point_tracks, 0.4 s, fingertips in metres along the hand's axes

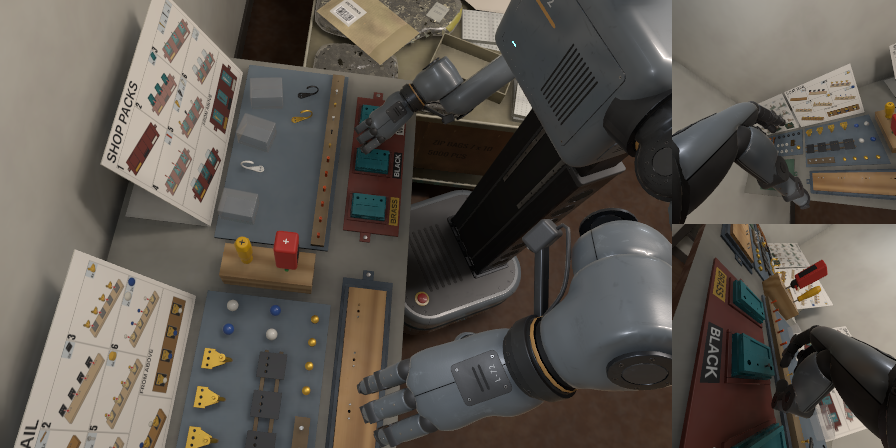R 69 -195 1214, -54 24 81, -59 59 -56, 9, tips 18 27 108, 25 61 109, 6 43 74, -13 40 66. L 90 156 525, -6 36 93, 94 -30 17, 96, tips 17 13 122, 29 -106 123, 6 -107 125, -18 -107 121. Base. Camera 1097, 6 -36 -93
0: (396.8, 119.3, 1.117)
1: (367.7, 136.7, 1.222)
2: (360.9, 142.7, 1.206)
3 thumb: (0.018, 0.027, 0.108)
4 index: (0.025, 0.061, 0.109)
5 middle: (0.006, 0.043, 0.074)
6 ring: (-0.013, 0.040, 0.066)
10: (456.2, 365.2, 0.413)
11: (474.8, 357.4, 0.535)
12: (370.7, 397.6, 0.515)
13 thumb: (0.017, 0.013, 0.122)
14 index: (0.029, -0.106, 0.123)
15 middle: (0.006, -0.107, 0.125)
16 ring: (-0.018, -0.107, 0.121)
base: (0.000, 0.000, 0.000)

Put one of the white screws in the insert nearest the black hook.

0: (371.7, 87.0, 1.132)
1: (350.2, 105.0, 1.244)
2: (342.9, 109.5, 1.233)
3 thumb: (0.018, 0.031, 0.107)
5 middle: (0.006, 0.044, 0.074)
6 ring: (-0.013, 0.040, 0.067)
10: (455.7, 364.0, 0.413)
11: (474.4, 356.6, 0.535)
12: (370.3, 396.7, 0.515)
